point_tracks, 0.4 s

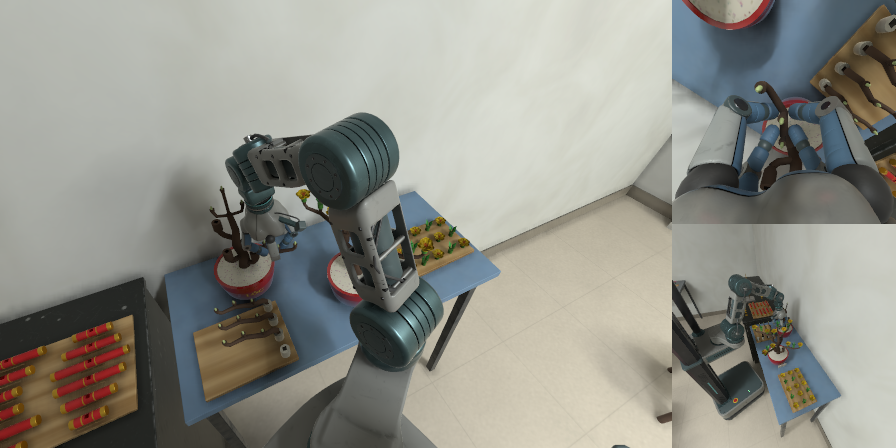R -160 62 824, 2 65 76, -94 27 -20, 25, tips 0 -22 156, 21 0 157, 0 22 157, -22 0 157. Base. Head -45 44. Camera 789, 0 -72 -69
0: (262.9, 215.9, 0.733)
1: (280.6, 244.8, 0.829)
2: (263.1, 249.9, 0.820)
3: (0.000, -0.022, 0.156)
4: (0.021, 0.000, 0.157)
5: (0.000, 0.022, 0.157)
6: (-0.022, 0.000, 0.157)
base: (0.000, 0.000, 0.000)
head: (-0.787, 0.767)

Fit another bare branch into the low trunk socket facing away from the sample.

0: (262.3, 212.0, 0.726)
1: (281.1, 241.3, 0.823)
2: (261.6, 246.9, 0.813)
3: (0.000, -0.025, 0.156)
4: (0.025, 0.000, 0.157)
5: (0.000, 0.024, 0.157)
6: (-0.025, 0.000, 0.157)
